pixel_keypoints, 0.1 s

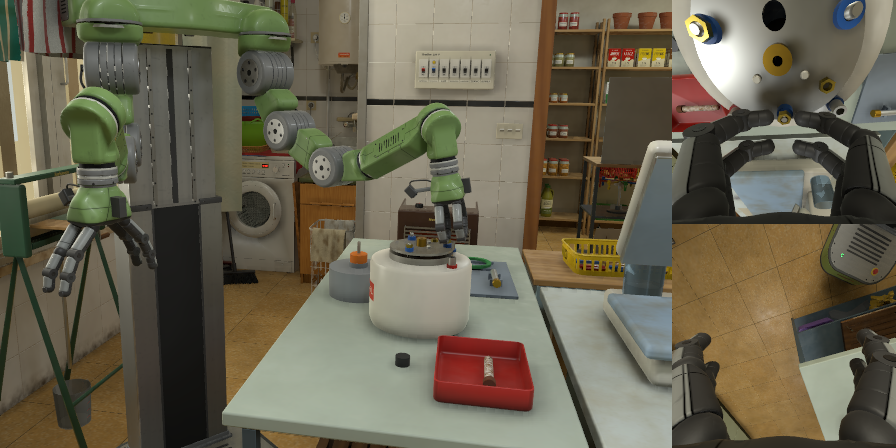R -373 85 982, -2 98 21, 49 -17 86, 126, tips 19 -86 139, 18 86 140, -18 86 139, -18 -86 139. L 256 39 1312, 17 97 15, 29 -20 94, 20, tips 18 18 131, 18 -18 130, -18 -18 131, -18 18 131. Base. Camera 503, 1 -98 -21

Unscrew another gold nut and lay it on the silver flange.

R264468500t500500500i500500500m500500499r500500500 L610443502622523493610529496t500500500i500499500m500500499r500501500 B500500500
